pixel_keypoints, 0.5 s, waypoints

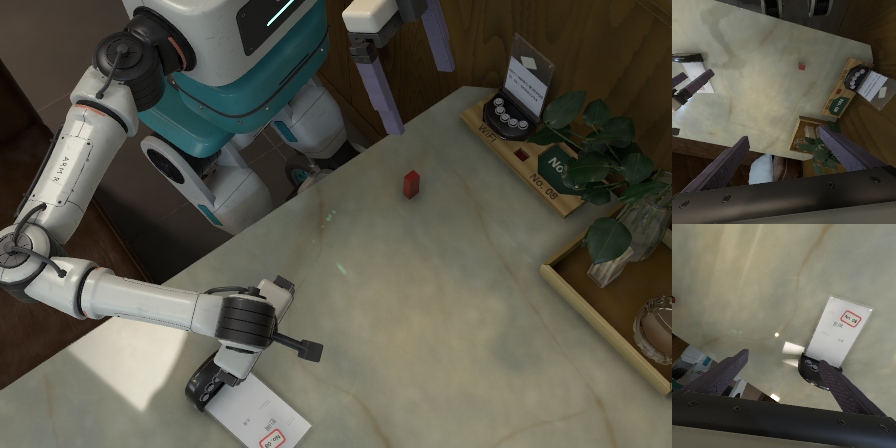R -114 171 1166, -2 20 98, -51 84 -18, 128. L 114 -178 1028, 34 69 63, 55 -70 46, 128. Base. Camera 1216, -6 -47 -88

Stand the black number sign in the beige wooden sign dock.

R388717497417673502351783485 L556189500 B500500500
